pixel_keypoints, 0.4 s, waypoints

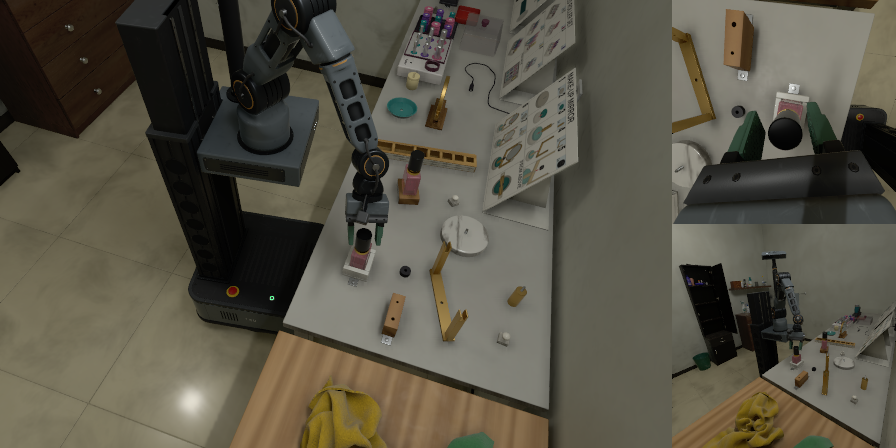R 68 32 1054, -4 91 42, -100 -2 -4, 53. Base. Camera 1777, 5 -60 -80

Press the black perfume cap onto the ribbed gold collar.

R533408474544482475513481475 B500500500
